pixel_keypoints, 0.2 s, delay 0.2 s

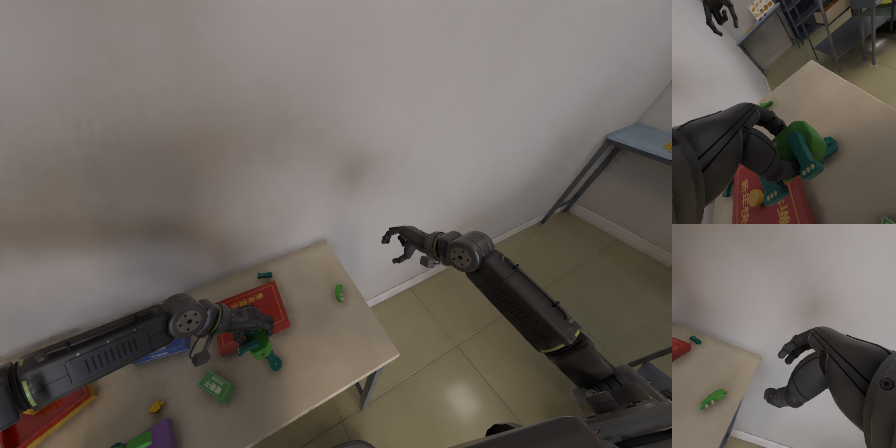R 146 69 652, -45 55 70, -32 -84 44, 44, tips 13 11 104, 20 68 106, 5 68 105, -8 34 55, -18 33 50. L -198 283 615, 4 76 64, -87 35 -36, 43, tips 13 -13 105, 19 -69 106, 5 -69 106, -8 -26 64, -16 -27 66. Base. Camera 745, 0 -72 -70

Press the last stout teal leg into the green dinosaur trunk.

R585501500560556497548520502t500499500i500500499m500500500r500500500l501500499 L426667469424696499442702456t504459485i498524494m500523492r500501501l501499500 B500500500
